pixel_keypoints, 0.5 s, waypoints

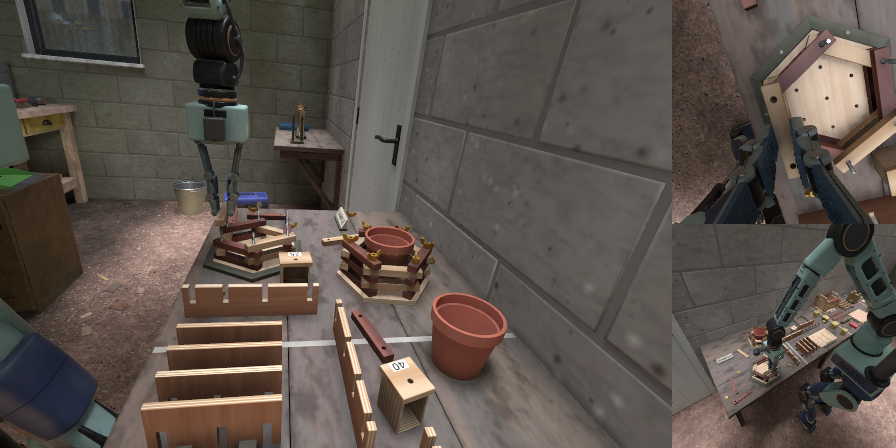R -217 -38 636, -8 92 39, 99 2 16, 16. Base. Camera 334, 8 -92 -38

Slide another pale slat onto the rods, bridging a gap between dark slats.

R384379503380472504395473502 B500500500
